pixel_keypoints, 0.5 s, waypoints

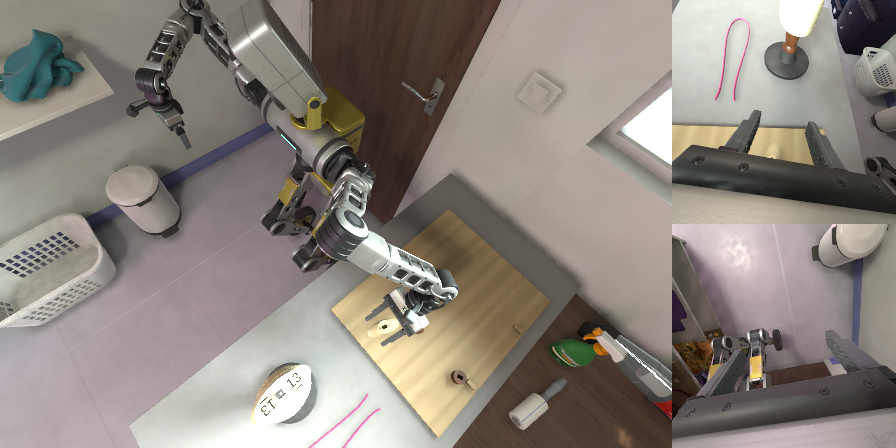R -527 -299 1080, -8 45 89, -66 -69 30, 110. L 110 274 846, -66 63 42, -52 -78 35, 62. Base. Camera 1827, 8 -45 -89

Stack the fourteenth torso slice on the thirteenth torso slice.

R328323500 L587615590546628585560664589 B500500500
